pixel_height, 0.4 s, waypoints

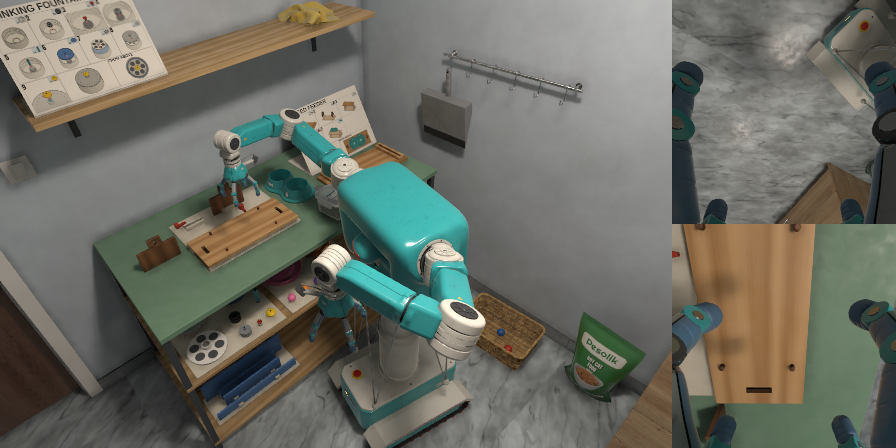R -416 941 1344, 0 100 0, -6 0 -100, 108, tips 0 -60 123, 62 0 123, 0 62 123, -62 0 123. L -61 916 712, 0 100 0, -46 0 89, 126, tips 0 73 123, 73 0 123, 0 -73 123, -73 0 123. Base. Camera 1167, -5 64 77, 100 7 0

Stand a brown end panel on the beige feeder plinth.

R234186213501527500487t500506500i492500500m500492500r508500500 L338325251500500500500 B500500500
